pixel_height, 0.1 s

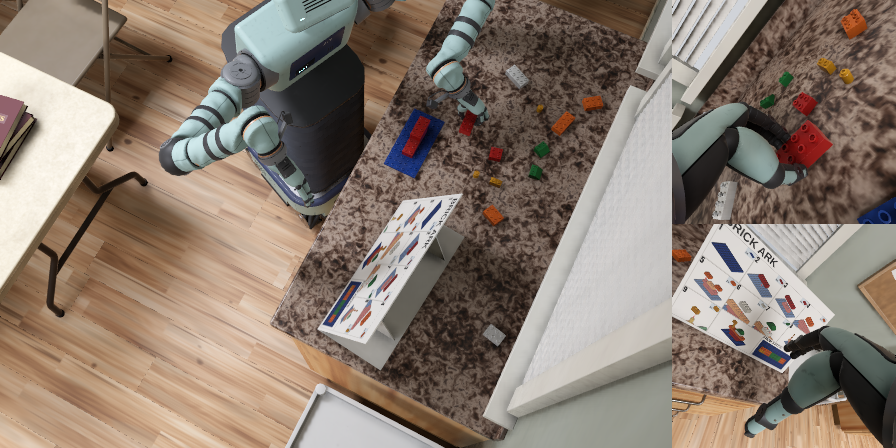R -166 1578 634, 0 100 0, 62 0 -78, 81, tips 13 -10 103, 18 89 104, 3 90 105. L 282 1805 913, 1 100 0, -91 1 42, 26, tips 13 -19 104, 17 -57 105, 4 -58 105. Base. Camera 1870, -4 95 32, 100 5 0

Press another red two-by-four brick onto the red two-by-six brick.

R296185292500500500500 L451125073500503501485t502479494i500513496m500509497 B500500500
